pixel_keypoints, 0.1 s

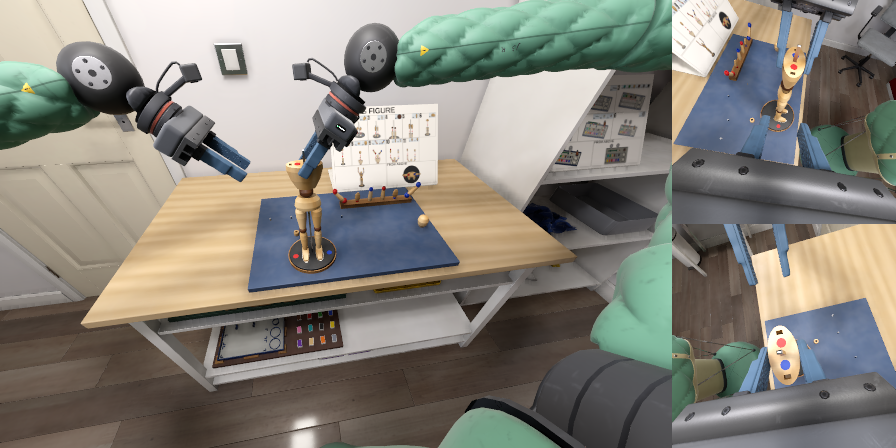R -62 -114 460, -57 68 45, -16 -63 76, 37. L -181 -106 441, 70 47 54, 15 64 -75, 40. Camera 486, 0 -76 -65

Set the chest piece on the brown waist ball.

R503331500469424491467402509 L336350500402426500407405500
